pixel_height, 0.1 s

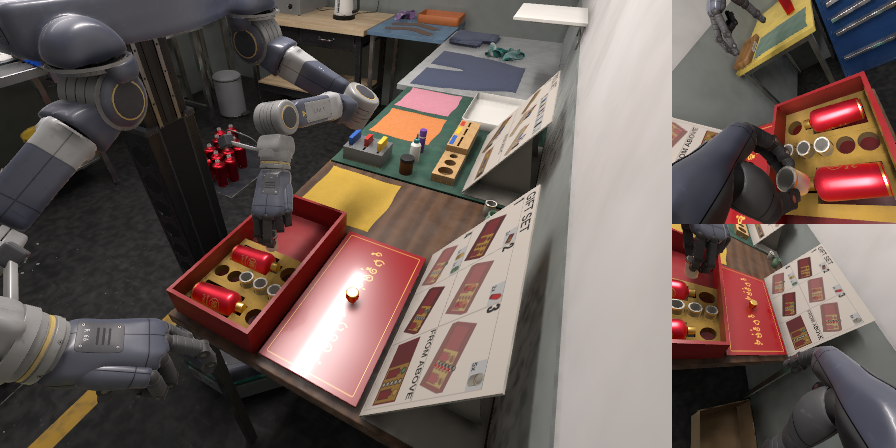R -222 429 199, 0 100 0, 93 0 37, 96, tips 15 -12 123, 23 106 124, 6 106 125, -10 40 66, -21 39 60. L -140 505 537, 0 100 0, 6 0 100, 22, tips 15 -27 124, 24 -63 125, 6 -64 126, -10 -43 56, -22 -41 51. Base. Camera 631, 0 66 75, 100 0 0

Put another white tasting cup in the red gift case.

R157375202t500500500i500500500r500500500l500500500 L246244115500506500486t501484495i499506498m500508497r500500500l500500500 B500500500
